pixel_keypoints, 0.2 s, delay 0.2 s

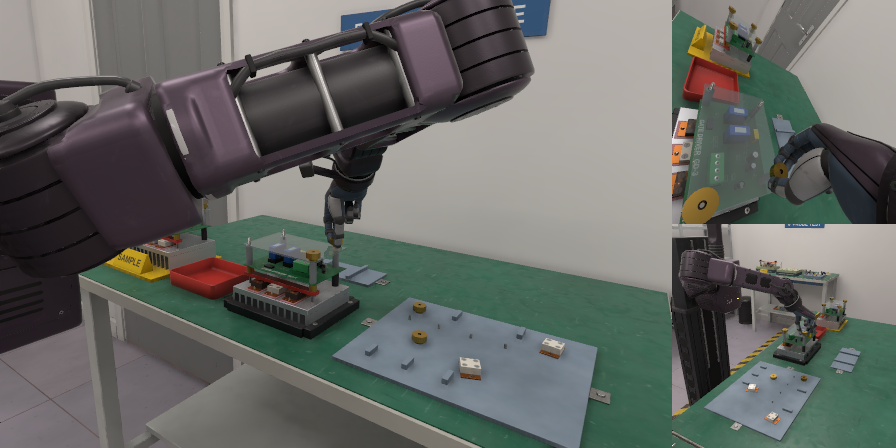R 1 25 730, -2 97 23, -20 -23 95, 14, tips 13 27 104, 20 53 104, 5 54 104, -8 34 49, -18 34 44. Base. Camera 324, 2 -97 -24

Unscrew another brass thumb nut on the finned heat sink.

R502413500505522517495519487t499519493i499492498m500492497r500501499l500500500 B500500500
